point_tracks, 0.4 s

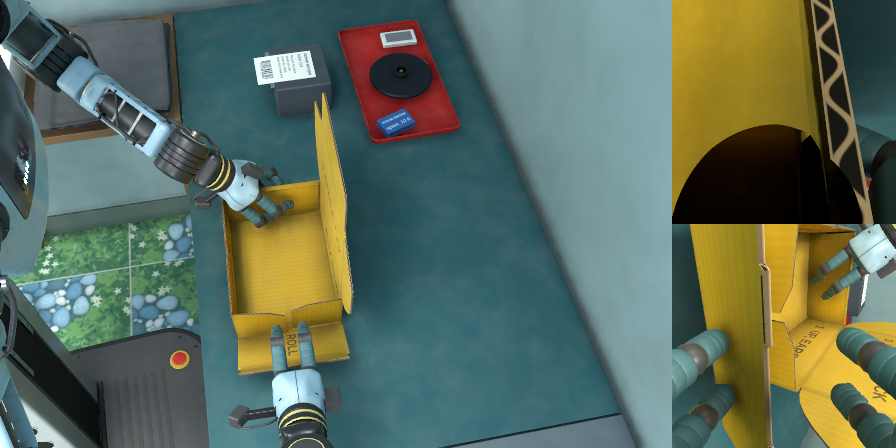R -61 183 974, -13 -47 87, -8 -87 -48, 58, tips 18 -38 131, 19 37 131, -19 37 131, -19 -38 131. L -99 -35 1218, 63 32 70, -16 -84 52, 4, tips 19 10 128, 19 -9 127, -19 -9 128, -19 11 130. Base. Camera 1022, -1 -56 -83
0: (299.8, 410.9, 0.869)
1: (295.2, 372.6, 0.993)
2: (289.0, 329.5, 0.955)
3: (0.018, -0.038, 0.131)
4: (0.019, 0.037, 0.131)
5: (-0.019, 0.037, 0.131)
6: (-0.019, -0.038, 0.131)
10: (229.1, 178.6, 1.134)
11: (278.4, 197.8, 1.224)
12: (279.9, 208.7, 1.212)
13: (0.019, 0.010, 0.128)
14: (0.019, -0.009, 0.127)
15: (-0.019, -0.009, 0.128)
16: (-0.019, 0.011, 0.130)
base: (0.000, 0.000, 0.000)

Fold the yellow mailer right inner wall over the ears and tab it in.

0: (294.8, 372.0, 0.891)
1: (287.8, 316.3, 1.002)
2: (283.0, 282.6, 0.946)
3: (0.018, -0.037, 0.132)
4: (0.019, 0.036, 0.131)
6: (-0.019, -0.036, 0.131)
10: (228.2, 183.9, 1.144)
11: (279.3, 201.5, 1.232)
12: (280.7, 210.7, 1.221)
13: (0.019, -0.004, 0.121)
14: (0.019, 0.009, 0.116)
15: (-0.019, 0.014, 0.115)
16: (-0.019, -0.016, 0.114)
